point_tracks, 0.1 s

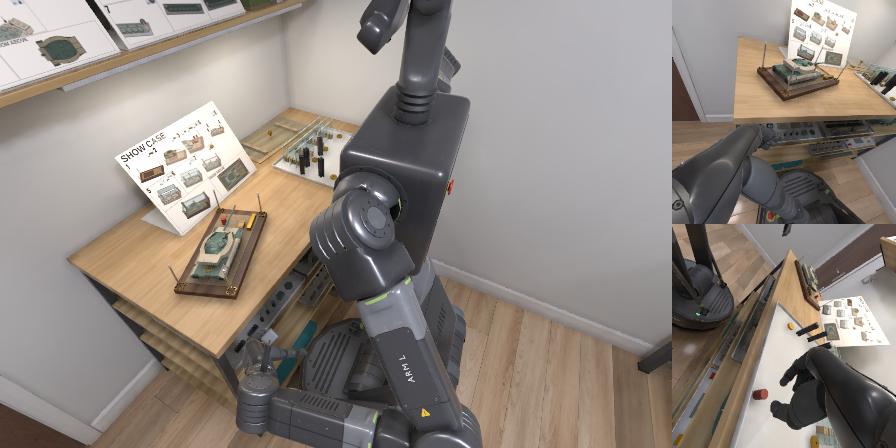R 160 -349 1404, -20 57 80, -69 50 -52, 13, tips 15 27 125, 15 66 126, 6 44 74, -10 41 66, -21 39 59. L -127 280 784, 47 6 88, 86 18 -47, 96, tips 15 12 123, 21 -106 124, 4 -106 125, -13 -107 122, -28 -104 102. Base. Camera 804, 1 -71 -70
0: (381.9, 116.5, 1.309)
1: (375.4, 138.5, 1.413)
2: (370.5, 141.4, 1.396)
3: (0.015, 0.027, 0.125)
4: (0.015, 0.066, 0.126)
5: (0.006, 0.044, 0.074)
6: (-0.010, 0.041, 0.066)
7: (-0.021, 0.039, 0.059)
10: (244.5, 357.2, 0.678)
11: (300.8, 351.3, 0.756)
12: (262.0, 334.1, 0.811)
13: (0.015, 0.012, 0.123)
14: (0.021, -0.106, 0.124)
15: (0.004, -0.106, 0.125)
16: (-0.013, -0.107, 0.122)
17: (-0.028, -0.104, 0.102)
base: (0.000, 0.000, 0.000)

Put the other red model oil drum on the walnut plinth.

0: (381.3, 121.1, 1.321)
1: (375.1, 142.5, 1.426)
2: (370.1, 145.5, 1.409)
4: (0.015, 0.067, 0.125)
7: (-0.021, 0.039, 0.060)
10: (244.4, 357.4, 0.678)
11: (300.8, 351.4, 0.756)
12: (262.0, 334.2, 0.811)
